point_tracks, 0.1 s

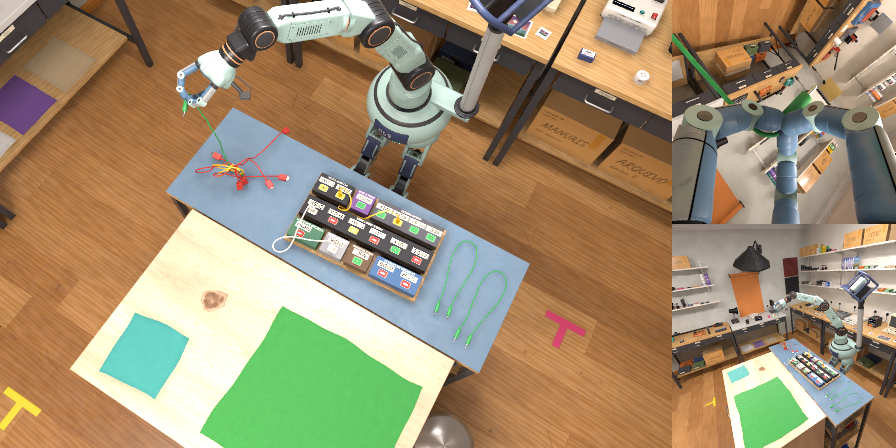R -368 -305 1271, -75 58 32, -31 12 -94, 0, tips 0 -8 134, 5 3 130, -7 7 135. Base. Camera 1626, 2 -38 -92
0: (218.7, 66.3, 1.232)
1: (188.3, 99.8, 1.280)
2: (183.5, 99.0, 1.262)
3: (0.000, -0.008, 0.134)
4: (0.005, 0.003, 0.130)
5: (-0.007, 0.007, 0.135)
base: (0.000, 0.000, 0.000)

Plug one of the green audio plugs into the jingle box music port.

0: (220.8, 66.9, 1.238)
1: (193.7, 101.0, 1.299)
2: (183.2, 99.2, 1.257)
3: (0.000, 0.014, 0.112)
4: (-0.019, -0.011, 0.103)
5: (0.020, -0.012, 0.099)
